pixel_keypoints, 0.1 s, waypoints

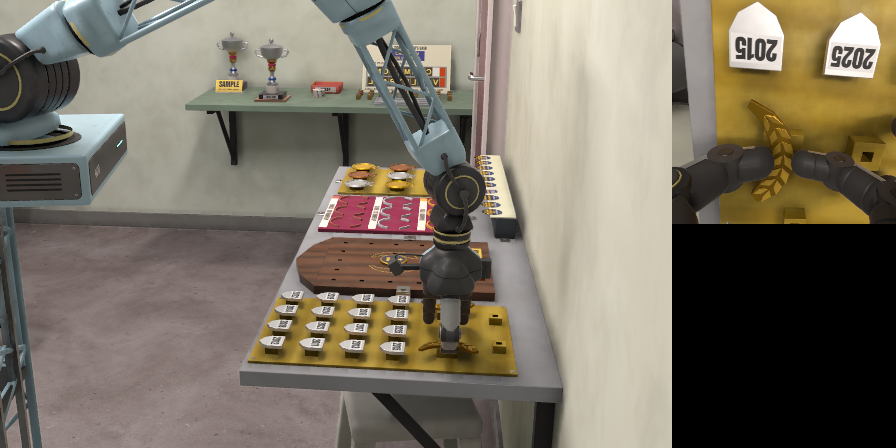R 188 198 1442, 1 94 34, 9 -34 94, 13, tips 0 -20 158, 30 100 173, 0 16 160, -30 101 173. Base. Camera 651, 0 -95 -30

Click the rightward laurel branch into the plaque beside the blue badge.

R612577500610683498609667501t500498500i500500500m500502500r500500500 B500500500
